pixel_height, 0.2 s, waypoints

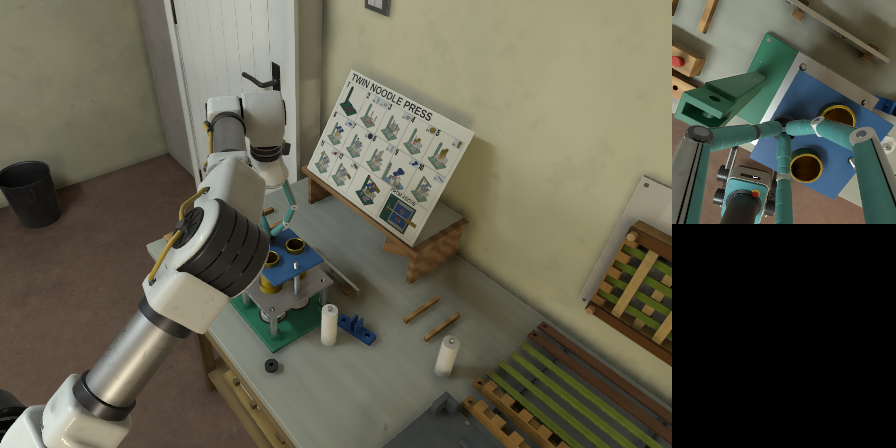R -118 715 821, -2 100 3, 62 3 -78, 4, tips 0 -9 199, 7 4 199, -7 4 198. Base. Camera 929, 3 64 77, 100 -4 0

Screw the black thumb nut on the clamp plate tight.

R268230217501462499503t500500500i502501501m499501501 B500500500
